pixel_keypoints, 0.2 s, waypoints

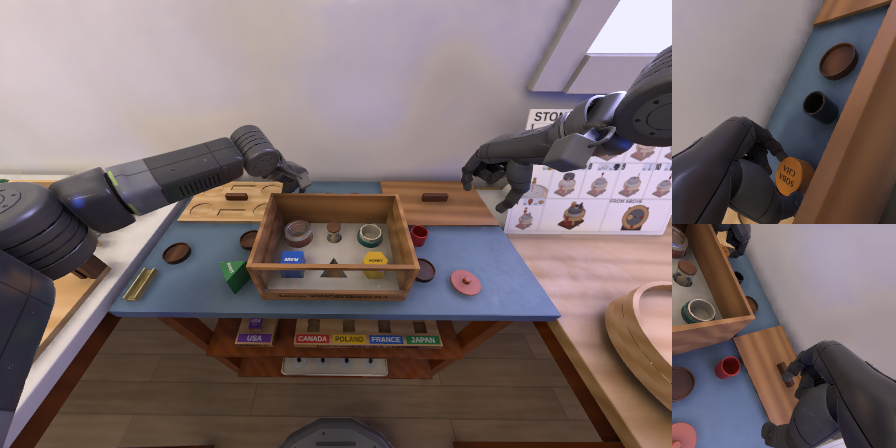R 267 -53 403, 15 62 77, -49 -63 60, 34, tips 15 13 124, 15 80 125, 6 44 75, -10 41 66, -22 39 60. L -115 -71 626, -15 62 77, -51 62 -60, 23, tips 15 -20 124, 16 -73 125, 7 -44 70, -10 -40 63, -21 -39 56. Base. Head 0 32. Camera 431, 0 -70 -72

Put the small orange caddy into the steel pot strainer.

R676363506660470501631442508t500501500i500500500m500500500r500500500l500500500 L459406495454463503461455489t501487497i501513497m500500498r500500498l500499498 B500500500 E500500
